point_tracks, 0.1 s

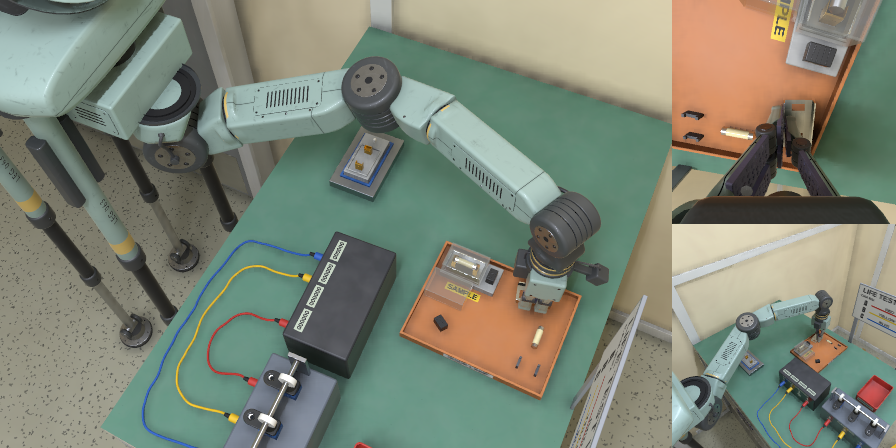R 323 125 1171, 7 51 86, 24 -84 48, 0. Base. Camera 1118, -7 -51 -86
0: (546.7, 266.4, 1.068)
1: (532.5, 305.5, 1.166)
2: (533.9, 294.3, 1.176)
base: (0.000, 0.000, 0.000)

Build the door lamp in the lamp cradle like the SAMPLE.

0: (546.9, 265.8, 1.066)
1: (532.7, 304.9, 1.164)
2: (534.1, 293.9, 1.174)
